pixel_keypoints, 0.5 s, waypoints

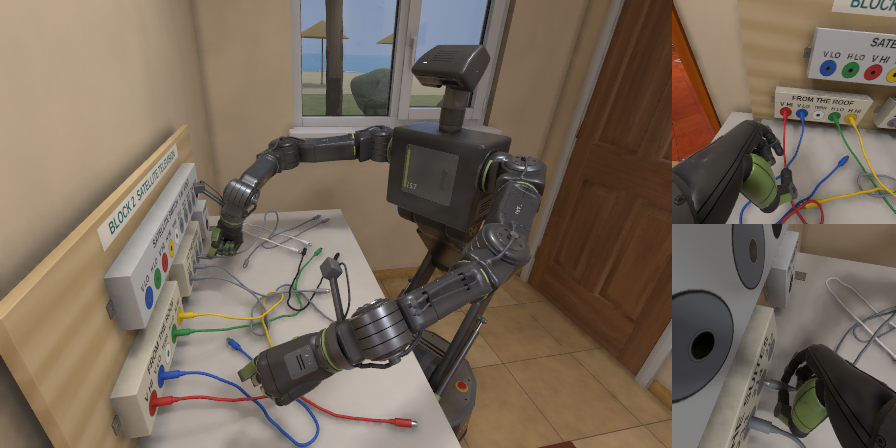R -343 100 924, -42 90 -6, -10 2 99, 1, tips 16 35 106, 20 57 108, 7 45 62, -10 43 55, -22 42 50. L -107 230 555, -36 43 83, 85 -22 48, 10, tips 17 -29 106, 17 -65 107, 6 -43 74, -10 -40 66, -21 -39 60. Base. Camera 574, 3 -89 -45

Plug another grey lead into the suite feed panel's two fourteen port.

R390492496371551501372551492t503513493i501488493m500500500r500500501l500500499 L452696500442703498428712502t500500500i500500500m500500500r500500500l501500499
